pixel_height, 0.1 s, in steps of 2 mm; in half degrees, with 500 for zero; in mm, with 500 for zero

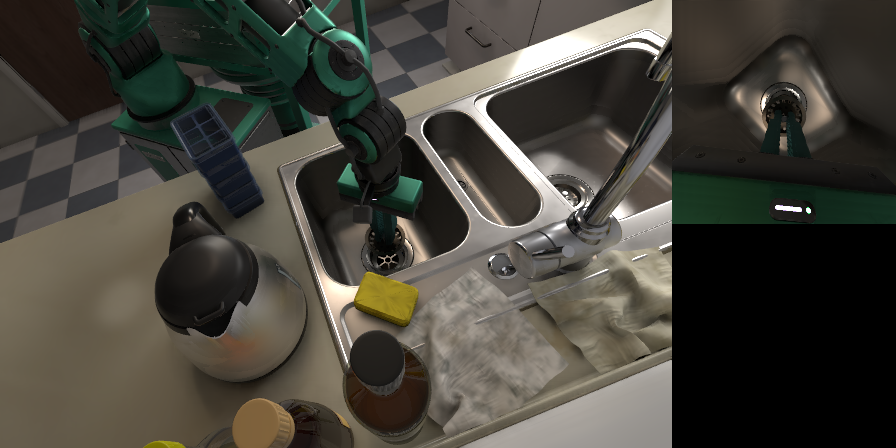R -11 609 368, 0 100 0, -90 0 44, 11. Camera 1321, -15 82 55, 98 17 0

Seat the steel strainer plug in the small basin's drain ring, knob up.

R385242341500500500489
